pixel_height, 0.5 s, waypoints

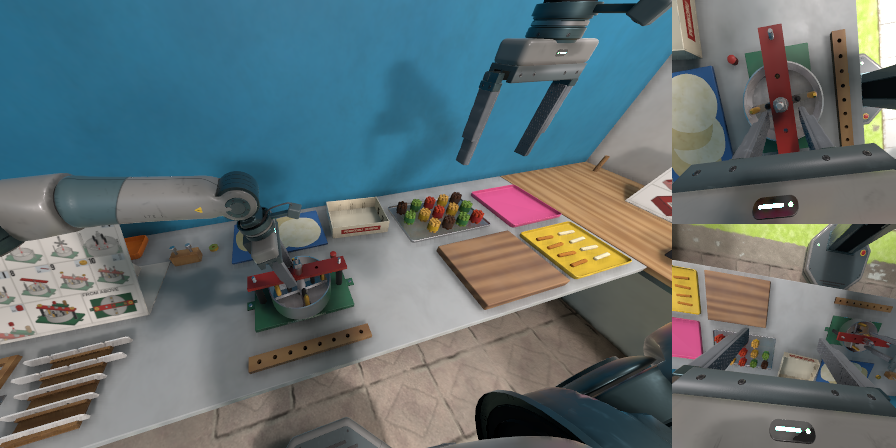R 301 181 407, 0 100 0, -96 0 -28, 128. L -122 484 352, 21 98 6, 27 0 -96, 54. Base. Camera 599, 0 67 75, 100 0 0

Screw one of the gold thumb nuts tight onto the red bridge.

R494151418 L281249199500498501500 B500500500
